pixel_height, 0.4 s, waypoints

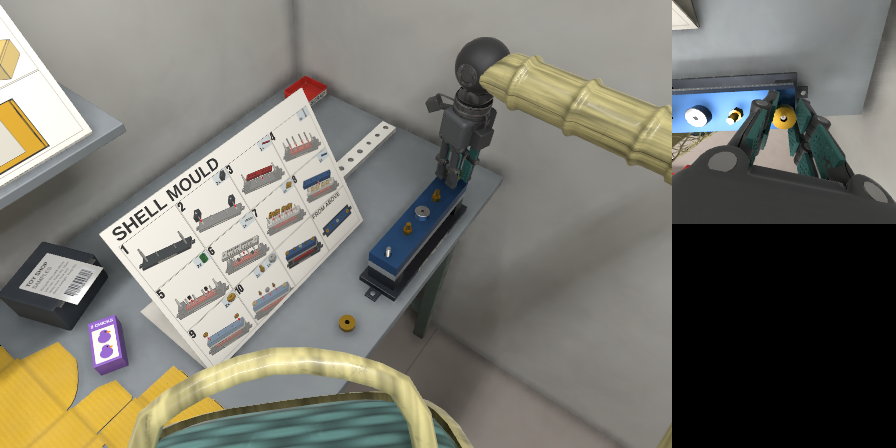R 233 665 672, -1 100 -1, 84 1 54, 24. Camera 778, 0 78 63, 100 0 0

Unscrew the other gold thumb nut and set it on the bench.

R452154153500501500493
